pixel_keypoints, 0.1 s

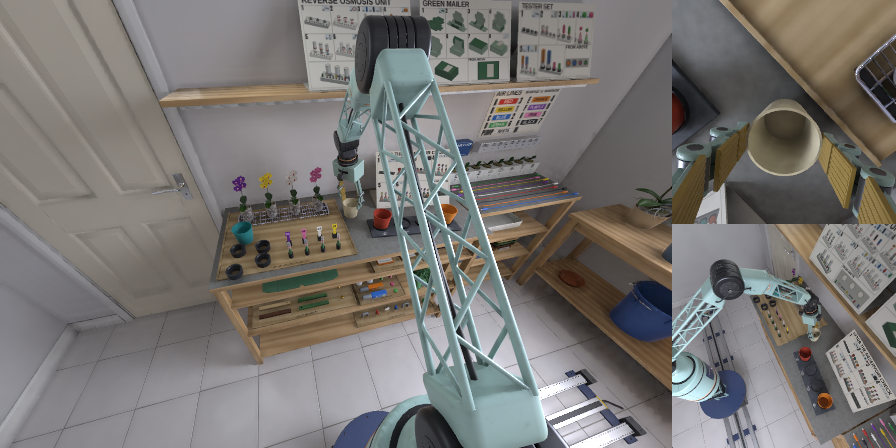R 77 -117 1153, 11 66 74, -79 -40 47, 85. Camera 744, 0 -76 -65

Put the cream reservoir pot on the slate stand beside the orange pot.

R512436497521468501507459495
